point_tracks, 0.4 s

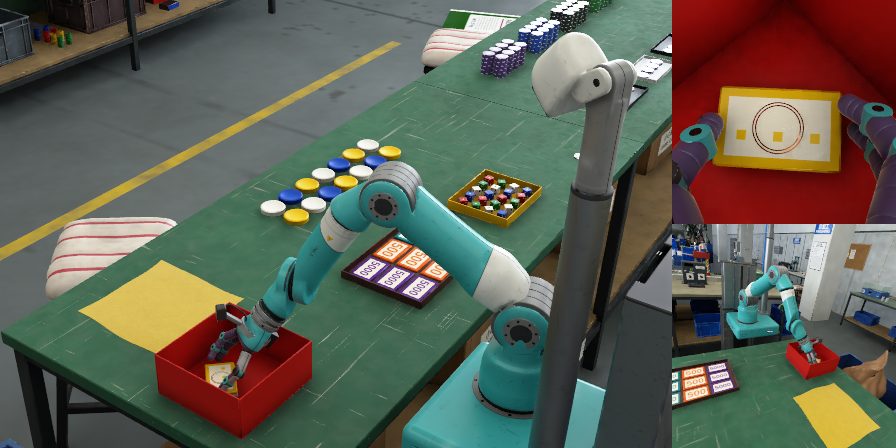R -211 266 1717, -64 73 25, -26 -50 83, 74, tips 0 -46 123, 10 39 123, -10 47 123. Camera 1973, 2 -86 -52
0: (260.1, 322.7, 1.688)
1: (223.5, 385.7, 1.678)
2: (215.5, 353.1, 1.756)
3: (0.000, -0.046, 0.123)
4: (0.010, 0.039, 0.123)
5: (-0.010, 0.047, 0.123)

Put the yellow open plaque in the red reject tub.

0: (260.4, 320.2, 1.685)
1: (223.8, 383.3, 1.676)
2: (215.7, 350.6, 1.754)
3: (0.000, -0.045, 0.123)
4: (0.010, 0.044, 0.123)
5: (-0.010, 0.044, 0.123)
